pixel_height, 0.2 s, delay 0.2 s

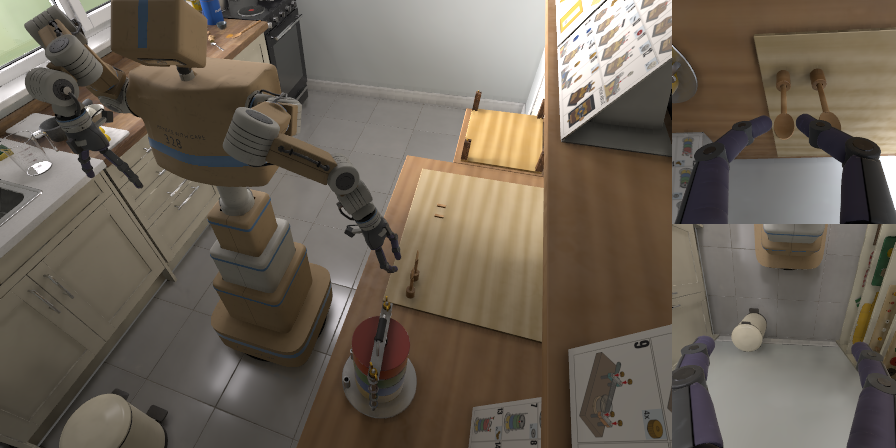R -580 564 696, 0 100 0, 94 0 -33, 126, tips 0 -74 146, 0 74 147. L 99 808 591, 43 89 -15, 33 0 94, 22, tips 0 20 146, 0 -19 146. Base. Camera 957, -5 74 67, 100 7 0

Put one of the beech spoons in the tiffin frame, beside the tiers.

R112177393500500500500 L398267126500500500499t500500500i500500500 B500500500
